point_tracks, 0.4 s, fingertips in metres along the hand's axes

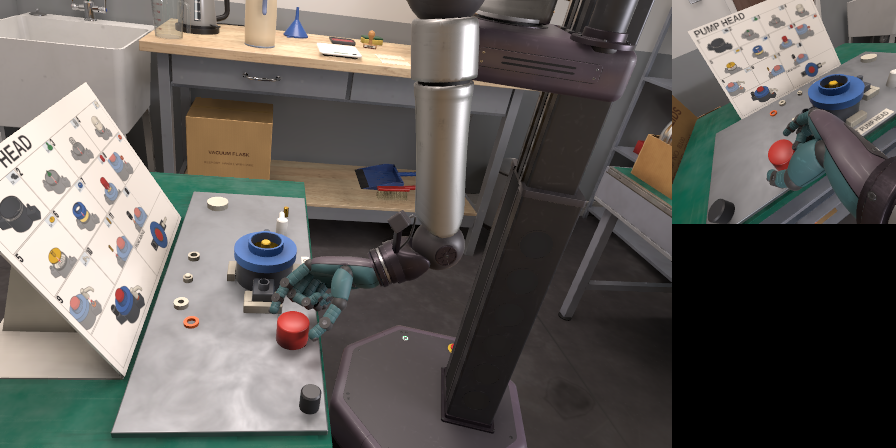R -58 136 693, -57 76 -31, -79 -39 48, 40, tips 15 9 124, 15 85 125, 6 44 74, -10 40 66, -21 39 60. Camera 512, 12 -86 -49
0: (341.8, 252.2, 0.731)
1: (310.8, 327.4, 0.679)
2: (279.7, 307.3, 0.708)
3 thumb: (0.015, 0.009, 0.124)
4 index: (0.015, 0.085, 0.125)
5 middle: (0.006, 0.044, 0.074)
6 ring: (-0.010, 0.040, 0.066)
7 little: (-0.021, 0.039, 0.060)

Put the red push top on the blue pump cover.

0: (341.1, 253.5, 0.731)
1: (307.9, 327.4, 0.681)
2: (281.1, 310.0, 0.706)
3 thumb: (0.015, 0.015, 0.124)
4 index: (0.015, 0.080, 0.125)
